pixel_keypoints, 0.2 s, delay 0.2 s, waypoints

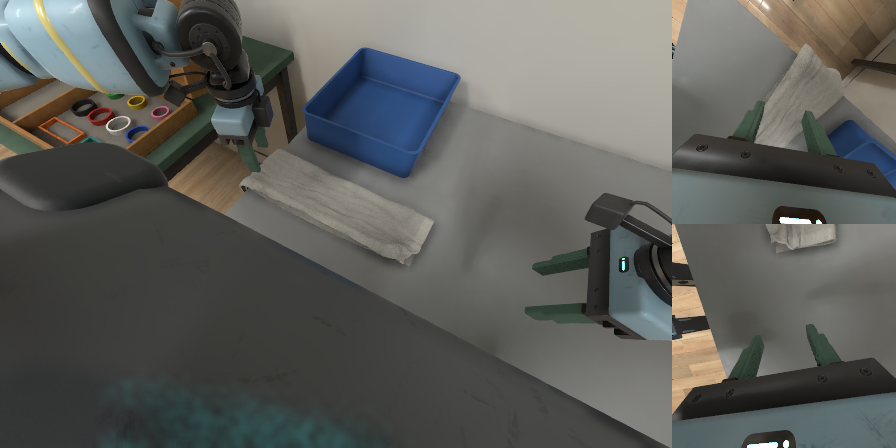R 287 91 360, -25 35 90, 47 -77 43, 60. L -149 -135 495, 0 48 88, 9 -87 48, 53. Base. Head 29 60. Camera 504, 0 -50 -87

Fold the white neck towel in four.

R900649372771690405771602415 L428314470444378478444422478 B500500500 E499500
